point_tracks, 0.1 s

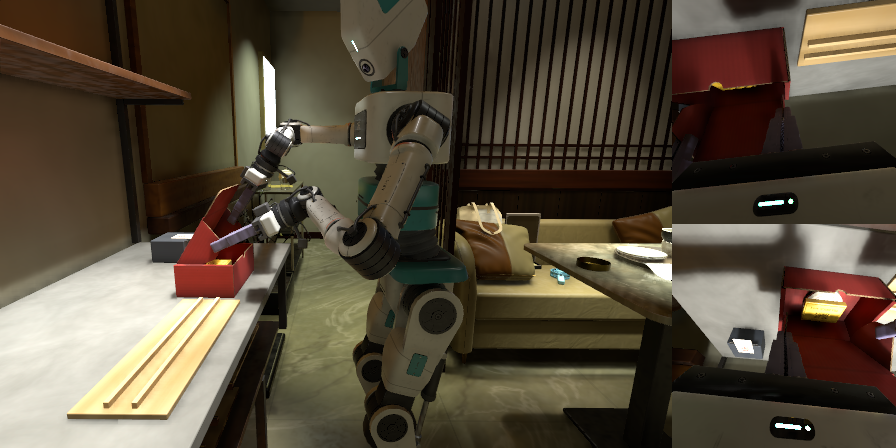R -305 -15 1088, -55 82 18, -5 18 -98, 2. L -292 53 909, -91 41 7, 3 23 -97, 2. Base. Camera 373, 1 -98 -21
0: (252.7, 184.2, 1.067)
1: (233.3, 217.4, 1.099)
2: (230.8, 218.7, 1.077)
10: (260.2, 224.5, 0.900)
11: (215.5, 245.8, 0.898)
12: (218.1, 243.3, 0.920)
base: (0.000, 0.000, 0.000)

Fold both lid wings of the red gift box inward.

0: (257.2, 188.2, 1.071)
1: (236.1, 219.2, 1.110)
2: (232.4, 221.7, 1.072)
10: (263.2, 231.0, 0.900)
11: (217.2, 249.4, 0.898)
12: (220.0, 246.7, 0.920)
